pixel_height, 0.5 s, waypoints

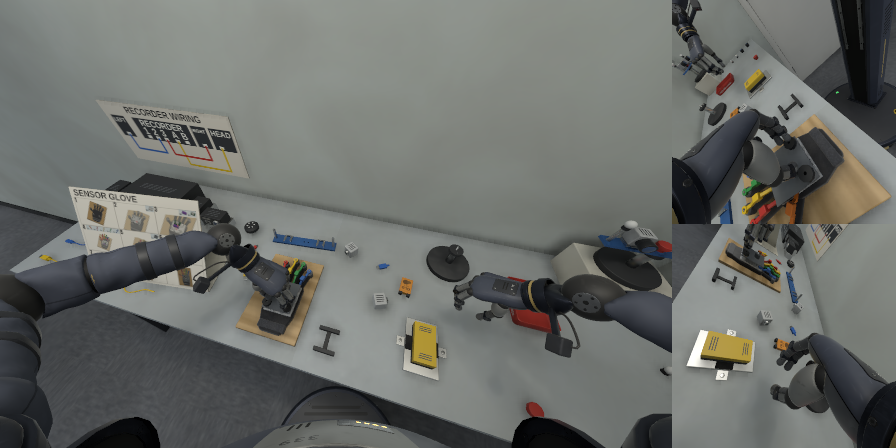R 329 546 211, 0 100 0, -77 1 64, 30, tips 15 24 125, 24 70 125, 7 70 125, -10 40 66, -21 39 60. L -165 595 258, -1 100 -1, -92 0 39, 34, tips 15 -22 124, 23 -71 125, 6 -72 125, -10 -40 66, -22 -39 60. Base. Head 0 48. Camera 689, 0 74 67, 100 0 0

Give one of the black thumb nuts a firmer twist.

R470309143500500500501t500500500i500499500m500500500r500500500l500501499 L281301091501413500501t500501500i500499500m500500500r500500500l500500499 B500500500
